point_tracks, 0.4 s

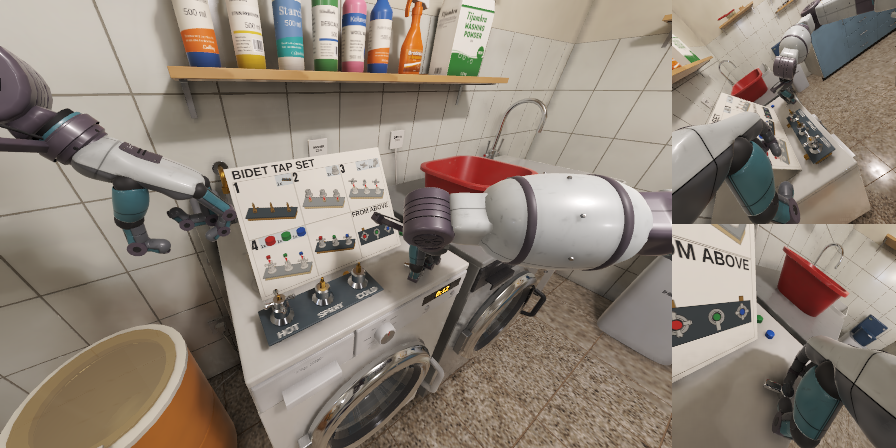R 221 130 586, 0 86 51, 68 -38 63, 8, tips 24 37 132, 27 76 134, 8 54 90. L -233 34 359, -1 85 52, -89 24 -40, 28, tips 24 -24 133, 25 -92 135, 9 -54 93. Base. Head -8 31. Camera 415, 0 -85 -52
0: (429.4, 234.4, 0.525)
1: (417.1, 275.3, 0.578)
2: (421.8, 269.8, 0.595)
3: (0.024, 0.037, 0.132)
4: (0.027, 0.076, 0.134)
5: (0.008, 0.054, 0.090)
10: (160.0, 171.3, 0.297)
11: (172.3, 248.3, 0.350)
12: (206.7, 240.1, 0.369)
13: (0.024, -0.024, 0.133)
14: (0.025, -0.092, 0.135)
15: (0.009, -0.054, 0.093)
base: (0.000, 0.000, 0.000)
head: (-0.133, 0.547)

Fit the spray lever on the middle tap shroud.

0: (430.5, 226.0, 0.514)
1: (418.3, 267.7, 0.569)
2: (421.5, 263.8, 0.582)
3: (0.026, 0.048, 0.129)
4: (0.029, 0.066, 0.130)
5: (0.008, 0.054, 0.084)
10: (159.9, 171.3, 0.297)
11: (172.2, 248.3, 0.350)
12: (206.7, 240.1, 0.369)
14: (0.024, -0.092, 0.136)
15: (0.009, -0.055, 0.092)
base: (0.000, 0.000, -0.001)
head: (-0.134, 0.546)
